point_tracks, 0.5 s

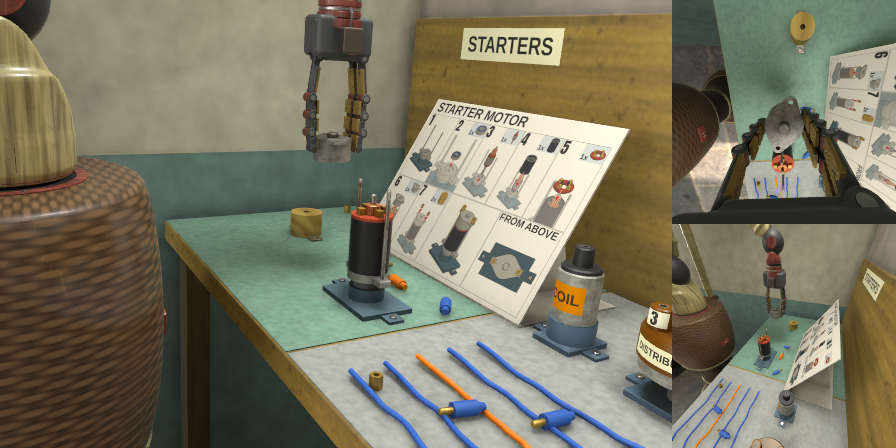R -5 -132 962, -6 96 27, 88 -8 47, 56. Camera 347, 6 -96 -27
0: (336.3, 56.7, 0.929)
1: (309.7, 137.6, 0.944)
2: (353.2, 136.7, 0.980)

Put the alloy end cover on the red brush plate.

0: (369.5, 46.0, 0.827)
1: (344.0, 137.3, 0.837)
2: (380.2, 135.4, 0.881)
